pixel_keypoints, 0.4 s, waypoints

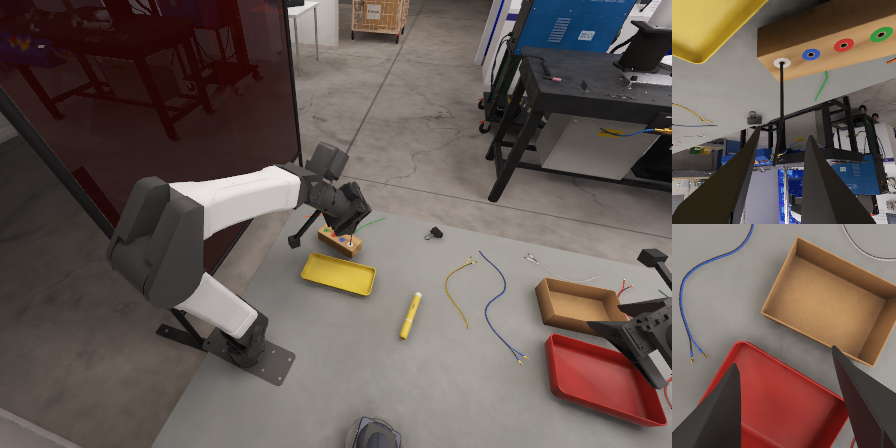R 511 172 550, -8 32 94, 92 -34 19, 75. L 28 5 731, 59 24 77, -35 -79 51, 38. Camera 646, 0 -69 -72

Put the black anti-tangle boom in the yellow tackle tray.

L485487518514490505520510518
